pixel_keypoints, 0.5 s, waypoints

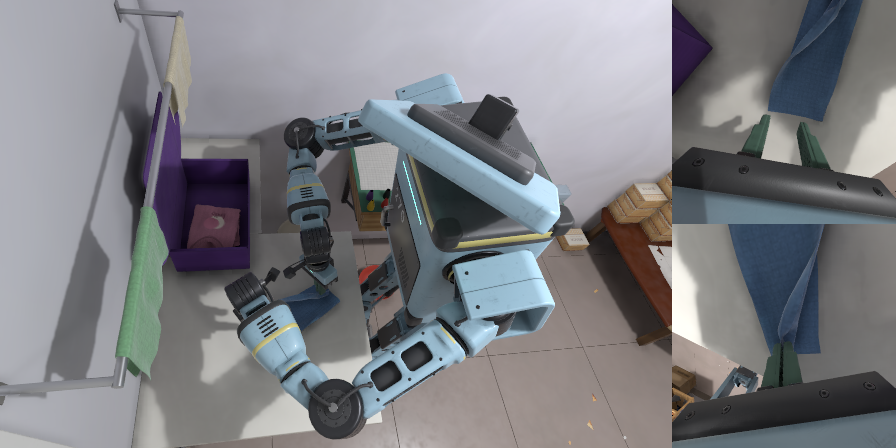R -45 192 1174, 4 70 71, -67 -51 54, 2. L -208 237 1052, -6 42 90, 65 70 -29, 38. Base. Camera 1139, 13 -55 -82

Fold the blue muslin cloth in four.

R483567490492613482486604488 L415616500 B500500500
